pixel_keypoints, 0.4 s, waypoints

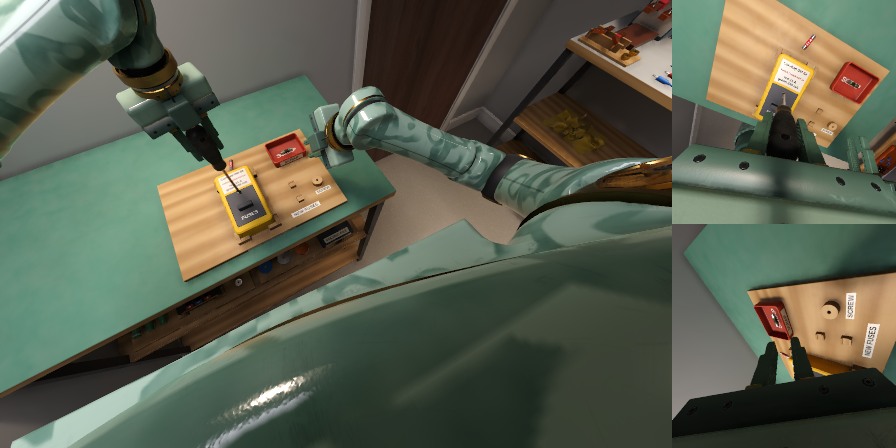R -58 -181 534, -52 -8 85, 30 91 27, 20. L -241 -142 417, 0 41 91, 75 -61 27, 32. Camera 537, 0 -41 -91

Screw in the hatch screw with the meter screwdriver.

R501366500 L326295510381389487360386527
